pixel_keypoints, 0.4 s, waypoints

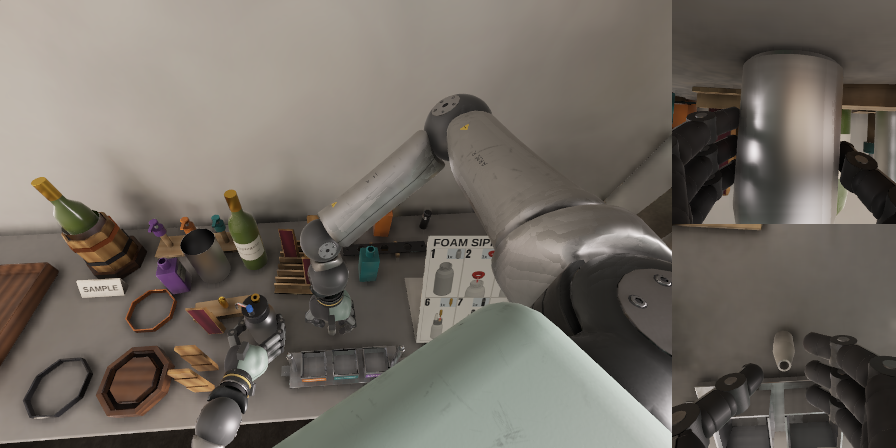R -11 244 723, 1 64 77, 100 -7 4, 31, tips 0 -25 145, 23 23 147, 0 24 146, -23 24 146. L -182 251 726, 12 -44 89, -99 -10 8, 67, tips 0 45 145, 23 -38 146, 0 -39 146, -23 -37 146. Base. Head -30 50. Camera 784, 0 -64 -77

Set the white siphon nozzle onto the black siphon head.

R493622543486651538503650538t500501500i500500500m500498500r500499501 L408711501413646500441651501t500469495i500517497m500517498r500515498 B500500500
